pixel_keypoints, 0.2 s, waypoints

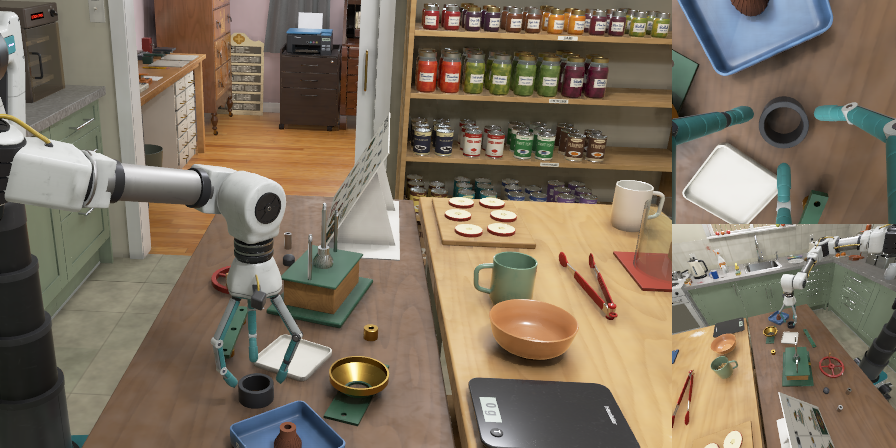R -130 237 1150, -3 93 37, -94 -15 30, 72, tips 0 -42 200, 37 21 200, -37 21 199. Base. Camera 700, 3 -93 -37

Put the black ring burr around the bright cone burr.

R418637507443742508397726505t500506500i495498500m505498500 B500500500
